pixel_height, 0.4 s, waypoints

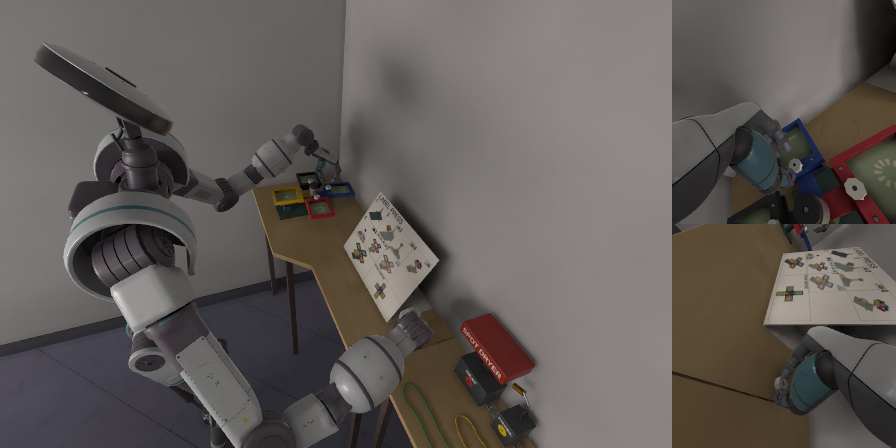R 306 996 659, 44 90 1, -4 1 100, 8, tips 21 39 153, 23 80 155, 9 55 79. L -12 864 1447, -1 100 0, -97 -1 -25, 28, tips 21 -34 153, 34 -83 155, 9 -82 154. Base. Camera 1019, 2 62 78, 100 -3 0

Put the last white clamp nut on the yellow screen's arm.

R410339022500500500492t500508498i501492497m500500500 L327177155500500500499t500500500i500500500m500500500 B500500500
